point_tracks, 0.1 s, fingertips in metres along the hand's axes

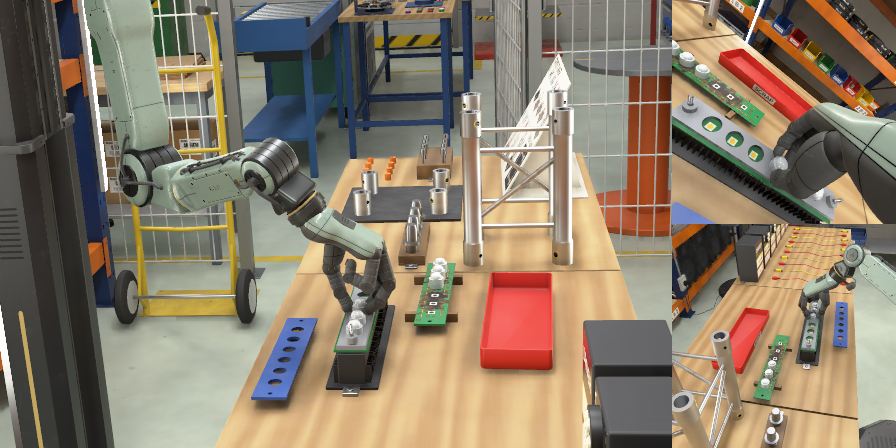R 37 123 1779, 6 95 30, 99 -2 -14, 17, tips 20 38 149, 32 74 150, 8 74 150, -14 52 68. Camera 736, -6 -95 -30
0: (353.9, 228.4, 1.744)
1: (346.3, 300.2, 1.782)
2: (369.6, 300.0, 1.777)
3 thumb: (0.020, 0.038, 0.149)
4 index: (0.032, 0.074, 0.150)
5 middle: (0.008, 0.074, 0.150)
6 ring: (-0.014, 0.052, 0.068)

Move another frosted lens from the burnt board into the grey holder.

0: (353.8, 228.7, 1.744)
1: (345.8, 300.5, 1.782)
2: (370.0, 300.3, 1.777)
3 thumb: (0.020, 0.037, 0.149)
4 index: (0.032, 0.075, 0.150)
5 middle: (0.008, 0.075, 0.150)
